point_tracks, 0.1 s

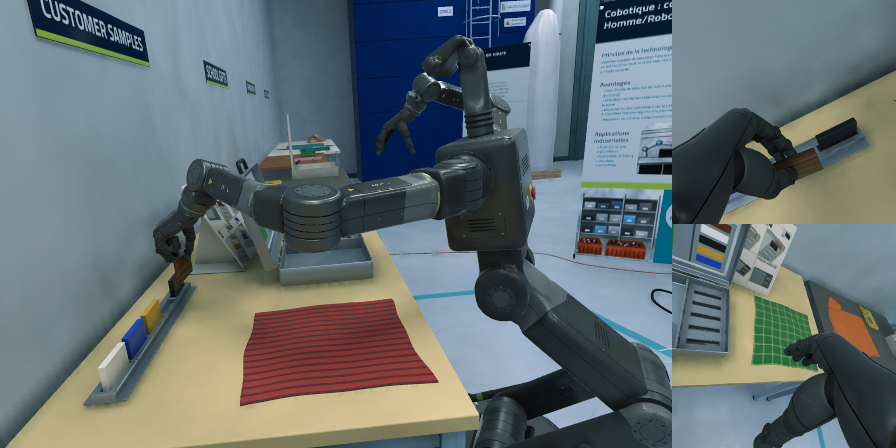R 199 -243 1410, 7 96 26, -88 -6 47, 96, tips 15 -12 123, 21 106 124, 4 106 125, -13 107 122, -28 104 102. L -359 75 982, 5 87 49, 100 -8 5, 7, tips 15 -35 125, 24 -57 126, 6 -58 125, -9 -41 57, -21 -41 51. Base. Camera 1245, -7 -96 -26
0: (393.2, 113.2, 1.378)
1: (411.2, 149.9, 1.382)
2: (378.4, 150.6, 1.437)
3: (0.015, -0.012, 0.123)
4: (0.021, 0.106, 0.124)
5: (0.004, 0.106, 0.125)
6: (-0.013, 0.107, 0.122)
7: (-0.028, 0.104, 0.102)
10: (167.9, 209.6, 0.922)
11: (186.3, 254.7, 0.982)
12: (174.5, 255.7, 0.981)
13: (0.015, -0.035, 0.125)
14: (0.024, -0.057, 0.126)
15: (0.006, -0.058, 0.125)
16: (-0.009, -0.041, 0.057)
17: (-0.021, -0.041, 0.051)
base: (0.000, 0.000, 0.000)

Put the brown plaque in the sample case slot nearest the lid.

0: (393.3, 113.2, 1.378)
1: (411.4, 149.9, 1.382)
2: (378.5, 150.5, 1.437)
10: (194.2, 202.5, 0.924)
11: (209.7, 248.5, 0.982)
12: (201.0, 249.3, 0.981)
13: (0.016, -0.051, 0.120)
14: (0.022, -0.048, 0.123)
15: (0.006, -0.051, 0.122)
16: (-0.010, -0.042, 0.056)
